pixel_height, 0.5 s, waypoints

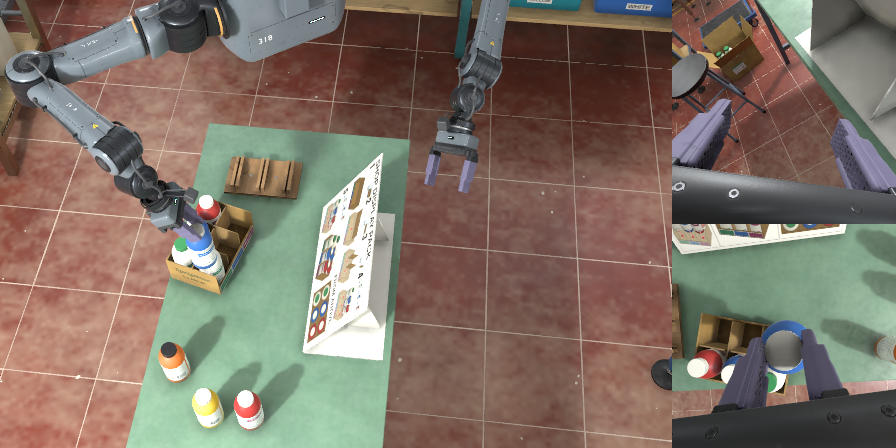R -342 1568 992, 44 90 -1, -3 0 -100, 33. L 239 1634 1155, -24 55 -80, -69 48 54, 94. Base. Camera 1857, -1 84 54, 100 2 0

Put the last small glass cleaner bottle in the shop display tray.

R208192291500455500467 L446183223 B500500500
